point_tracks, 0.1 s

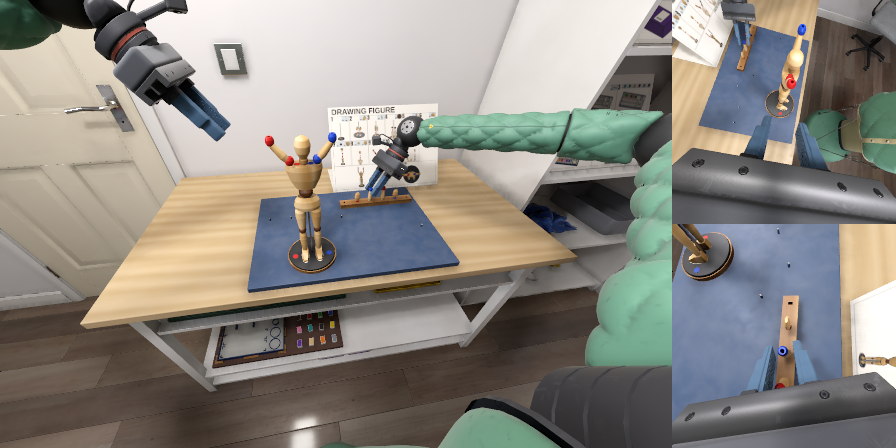R 119 -114 770, -52 78 35, -41 -59 70, 26. L -197 -162 390, 57 56 60, 16 64 -75, 35. Camera 486, 0 -76 -65
0: (392.8, 156.6, 0.728)
1: (374.5, 191.9, 0.754)
2: (367.4, 185.3, 0.786)
10: (140.9, 54.8, 0.318)
11: (213.6, 131.7, 0.369)
12: (220.7, 121.2, 0.410)

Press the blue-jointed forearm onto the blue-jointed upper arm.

0: (392.5, 157.4, 0.729)
1: (374.2, 192.6, 0.755)
2: (367.1, 185.9, 0.787)
10: (140.8, 54.6, 0.317)
11: (213.6, 131.7, 0.369)
12: (220.7, 121.1, 0.410)
